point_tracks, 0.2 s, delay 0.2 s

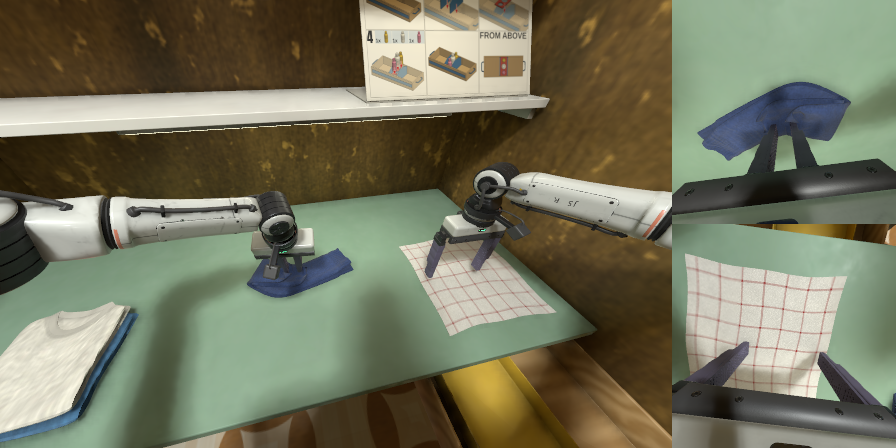R 314 118 599, 0 78 62, -98 11 -14, 128. L -118 118 610, -4 53 85, -99 6 -8, 24. Base. Camera 612, 0 -78 -62
0: (468.8, 233.0, 0.524)
1: (477.1, 263.3, 0.609)
2: (426.7, 270.9, 0.589)
10: (285.0, 246.9, 0.508)
11: (283.6, 266.8, 0.609)
12: (299.9, 265.5, 0.612)
base: (0.000, 0.000, 0.000)

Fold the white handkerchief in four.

0: (468.8, 233.0, 0.524)
1: (477.2, 263.2, 0.609)
2: (426.6, 270.9, 0.589)
10: (292.1, 241.5, 0.498)
11: (286.4, 262.9, 0.597)
12: (309.7, 261.5, 0.601)
